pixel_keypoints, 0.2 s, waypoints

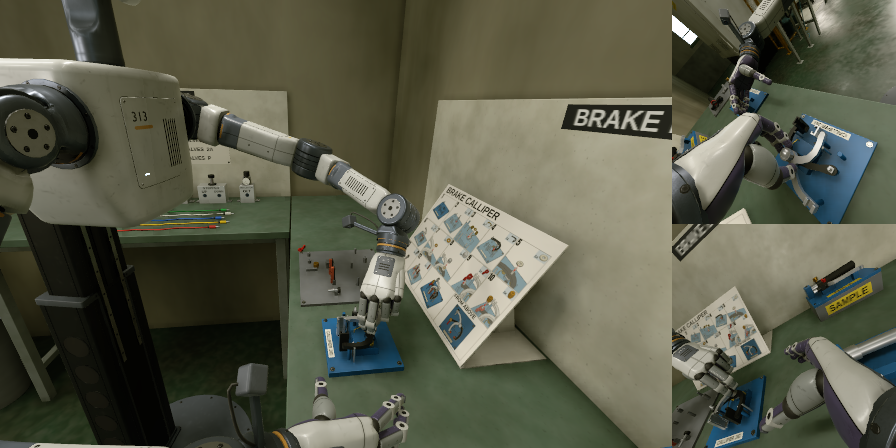R 33 246 433, 24 1 97, 96 12 -24, 96, tips 15 -12 123, 21 106 124, 4 106 125, -13 107 122, -28 104 102. L 73 194 608, -2 92 38, 37 -35 86, 23, tips 15 -28 124, 24 -66 126, 6 -66 126, -10 -41 63, -22 -40 56. Base. Camera 474, 2 -93 -37

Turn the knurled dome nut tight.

R502844498i500500500r500500500 L539563499533632495535650500t500500500i500500500m500501500r500500502l500500502 B500500500
